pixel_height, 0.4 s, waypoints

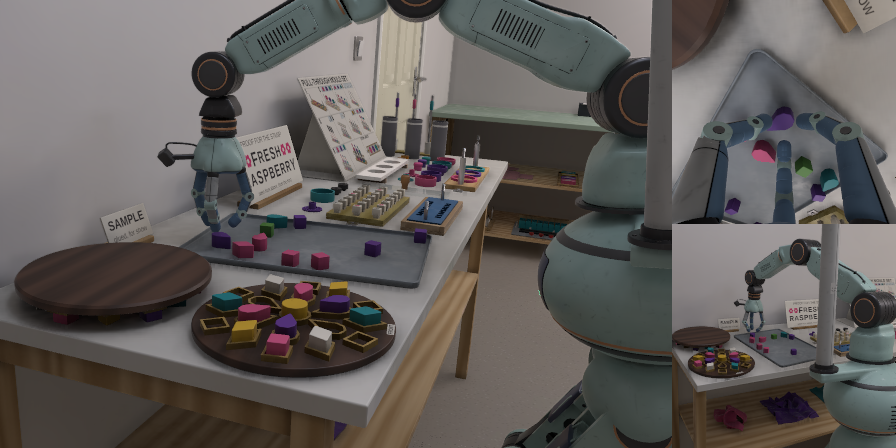R -189 313 1093, 1 100 0, 8 0 100, 32, tips 0 -24 146, 21 12 147, -21 12 146. Base. Camera 365, 1 27 96, 100 -5 0

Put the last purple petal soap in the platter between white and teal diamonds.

R218233026500500500501t500501500i500500500m500500500 B500500500
